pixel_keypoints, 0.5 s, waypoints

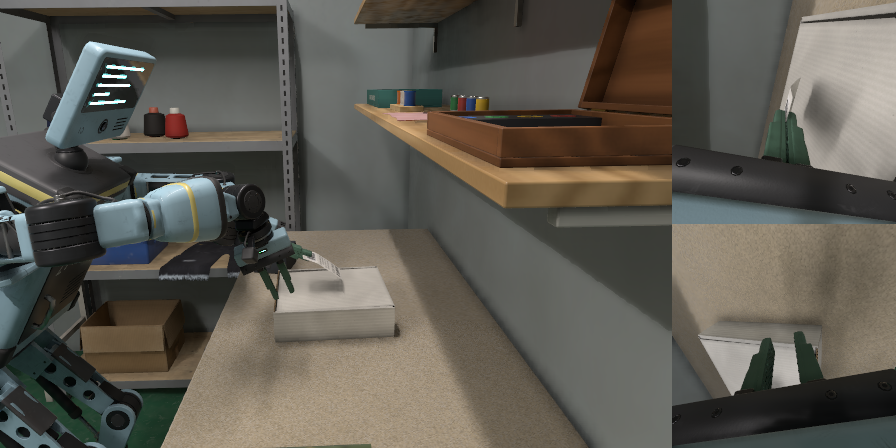R -112 137 1019, 34 86 38, -92 39 -7, 24. L -73 77 1202, 93 33 16, -36 90 23, 0. Base. Camera 561, -1 -96 -27

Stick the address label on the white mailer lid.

R439531503470586522455595528 L425534505470564506474550504 B500500500
